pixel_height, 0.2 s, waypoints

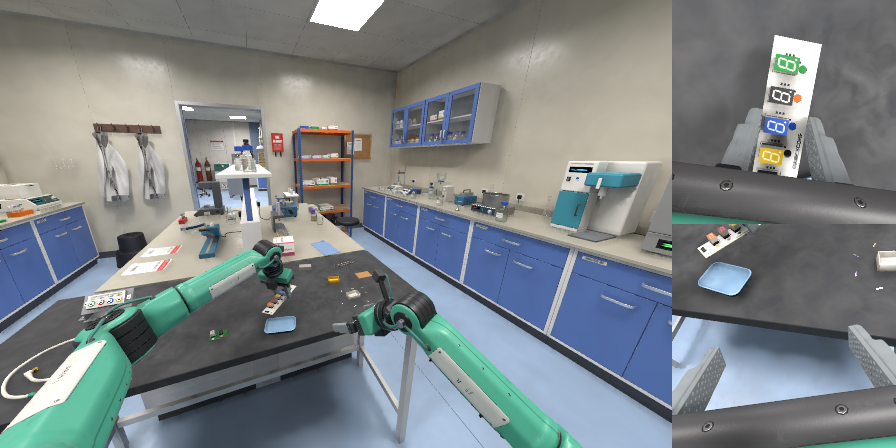R 48 431 524, -54 57 62, 76 1 65, 110. L -200 491 730, 10 94 33, 96 0 -28, 39. Camera 553, 0 29 96, 100 0 0

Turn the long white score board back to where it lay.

R352317121 L272291060500537500490
